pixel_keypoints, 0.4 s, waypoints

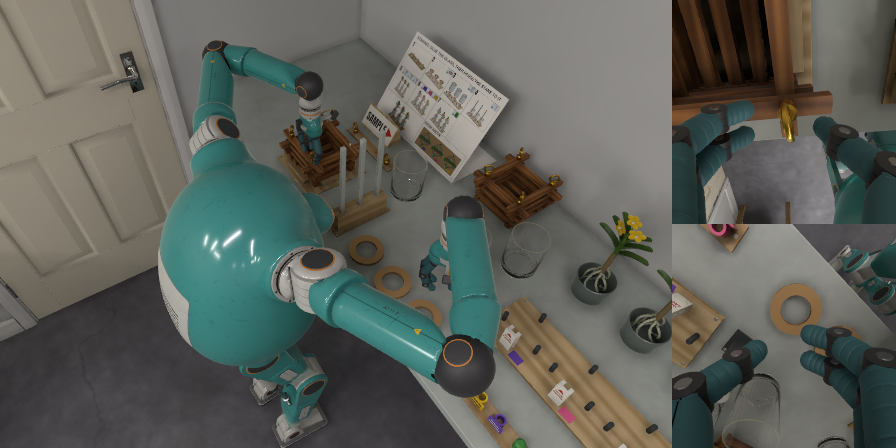R 237 132 1146, -1 64 77, -97 -18 14, 25, tips 0 -22 146, 12 21 147, -12 20 146. L -71 -206 1506, -1 63 78, 41 71 -57, 46, tips 0 32 146, 12 -31 146, -12 -31 147. Base. Camera 1178, 1 -63 -78

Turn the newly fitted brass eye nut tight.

R614539500614589500597584500t500501500i500500500m500500500 L475346498485397508467392489t500501500i500500500m500500500 B500500500
